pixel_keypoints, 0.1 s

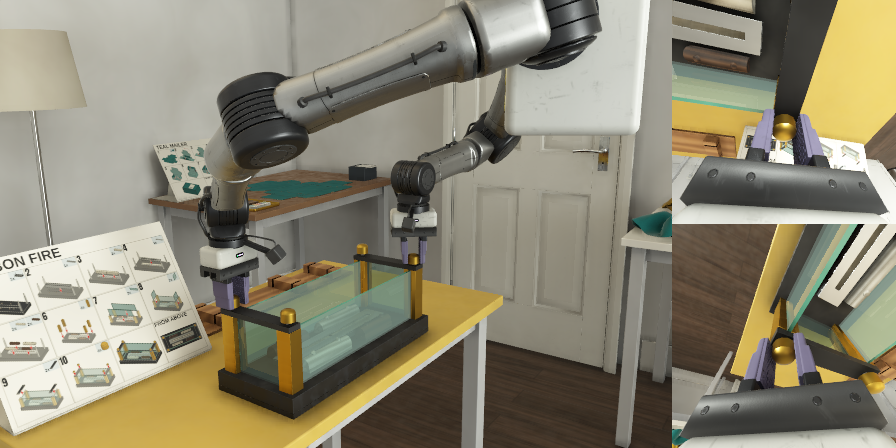R 169 71 1381, 3 97 23, -100 2 3, 26. L -189 135 1147, 3 97 23, -60 20 -77, 26. Base. Camera 1369, -3 -97 -23

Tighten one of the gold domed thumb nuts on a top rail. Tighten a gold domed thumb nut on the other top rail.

R576466499588547495562546503 L392514500383615500409604500 B500500500
